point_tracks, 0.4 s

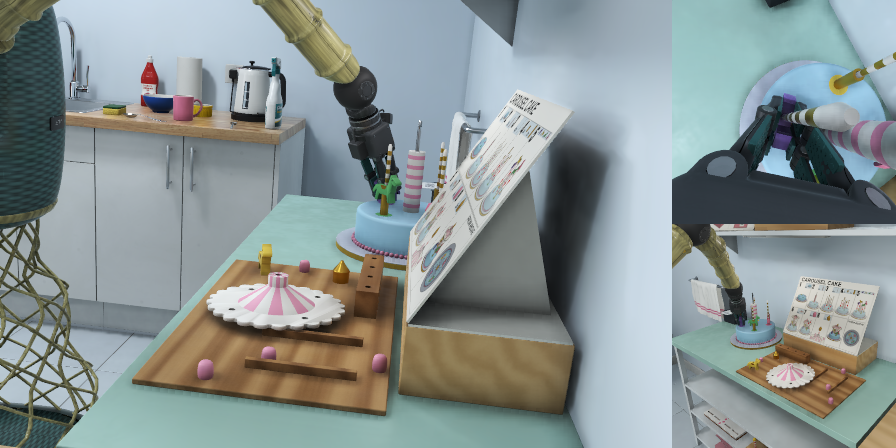R 106 -81 1469, 29 81 50, 62 24 -75, 16. Base. Camera 1244, 8 -96 -25
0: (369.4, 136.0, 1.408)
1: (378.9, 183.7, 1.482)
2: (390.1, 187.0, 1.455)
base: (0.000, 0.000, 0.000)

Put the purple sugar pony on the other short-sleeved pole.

0: (369.3, 135.9, 1.409)
1: (376.8, 182.9, 1.487)
2: (392.2, 187.4, 1.451)
